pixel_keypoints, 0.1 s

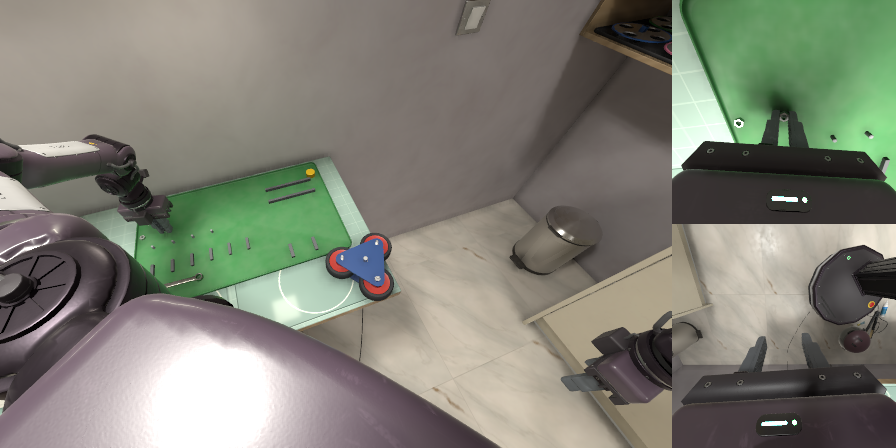R 410 248 439, 0 58 81, -91 34 -25, 50. L -514 14 798, 0 59 81, 99 -11 7, 12. Base. Head 30 54. Camera 1475, 0 -58 -81

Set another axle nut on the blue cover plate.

R816705499759707500731738499 L299453459328494463321495464 B500500500 E500500
